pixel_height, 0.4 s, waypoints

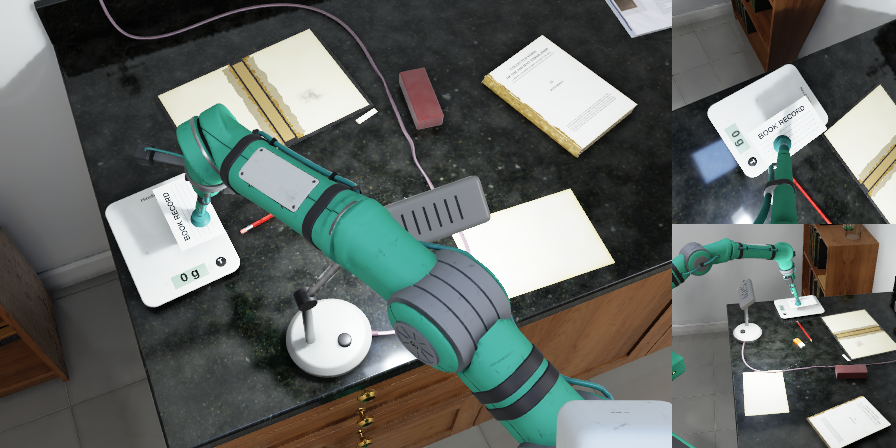R -247 1098 664, -25 94 21, -5 -23 97, 0. Camera 1157, -2 86 51, 100 2 0

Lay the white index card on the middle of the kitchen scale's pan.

R176229032497500497500
